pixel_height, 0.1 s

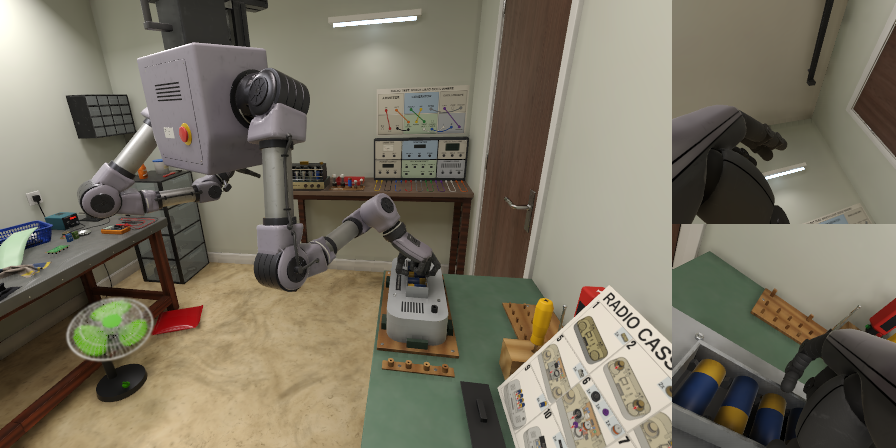R 205 477 821, 0 100 0, 95 0 -33, 27, tips 15 18 109, 23 74 110, 5 45 63, -12 43 56, -28 40 51. L -304 209 1267, 75 16 64, -8 98 -16, 96, tips 15 12 123, 26 -105 124, 5 -106 125, -16 -106 122, -40 -102 103. Base. Camera 590, -1 35 94, 100 4 0

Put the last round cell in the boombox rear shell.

R416277112500500500503t500499500i500502500m500500500r500500500l500500500 L257159381i500500500m500500500 B500500500
